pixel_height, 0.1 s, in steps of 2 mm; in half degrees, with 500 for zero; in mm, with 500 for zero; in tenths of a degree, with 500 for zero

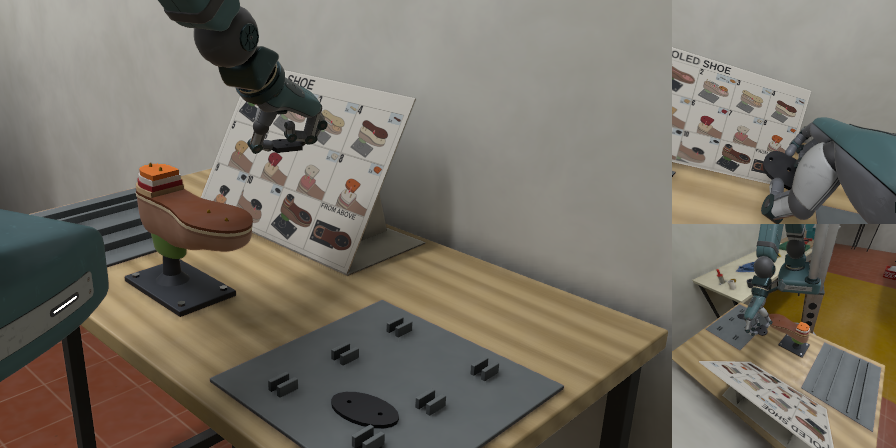R -74 319 1077, -18 92 35, 88 -1 47, 23, tips 17 20 107, 17 72 108, 6 44 68. Base. Camera 1306, 0 37 93, 100 0 0

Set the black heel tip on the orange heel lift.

R274149493500497500497t500502500i500497499m500500500 B500500500
